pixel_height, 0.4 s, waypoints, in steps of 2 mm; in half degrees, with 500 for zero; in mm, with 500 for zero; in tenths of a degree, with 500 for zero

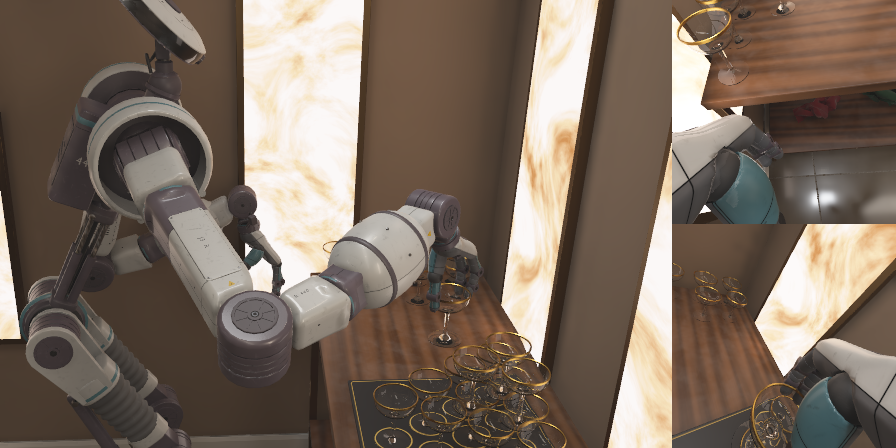R 265 734 1428, 0 100 0, 70 -1 71, 74, tips 21 10 154, 30 105 155, 6 103 154. L -195 985 1907, -31 87 -39, -81 -46 -37, 119, tips 21 14 152, 30 -130 154, 6 -130 154. Base. Camera 1732, 1 38 93, 100 -4 0

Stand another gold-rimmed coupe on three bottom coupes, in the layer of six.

R459316491500500500485t500511500i500493500m500495499 L253289374500500500500i500500500m500500500
